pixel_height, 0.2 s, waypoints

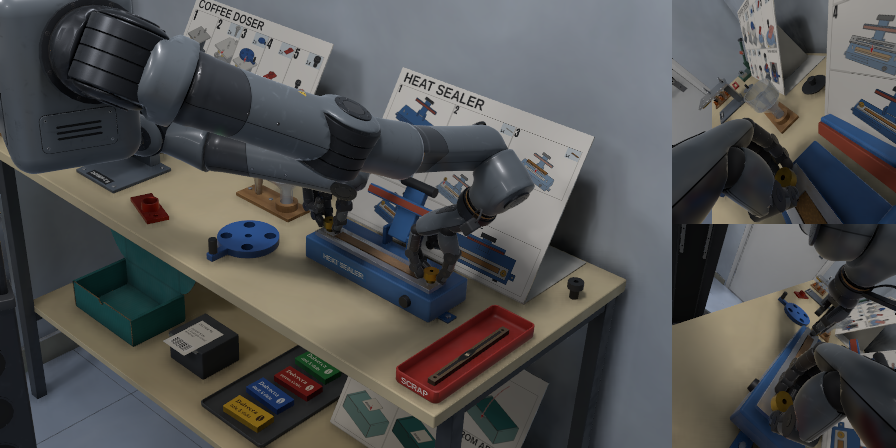R 177 928 1463, 0 100 -1, -79 1 61, 18, tips 16 30 123, 25 65 124, 6 64 123, -13 41 64. L 12 928 1624, 2 100 -1, 57 -2 -82, 18, tips 16 -31 123, 25 -66 124, 6 -64 124, -13 -40 64. Base. Camera 1001, 1 50 87, 100 -2 0

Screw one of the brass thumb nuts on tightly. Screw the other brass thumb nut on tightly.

R430270074500500500484t502518495i499492498m500495499r500500497 L330220074500500500484t503481494i499510497m500509497r500500497 B500500500
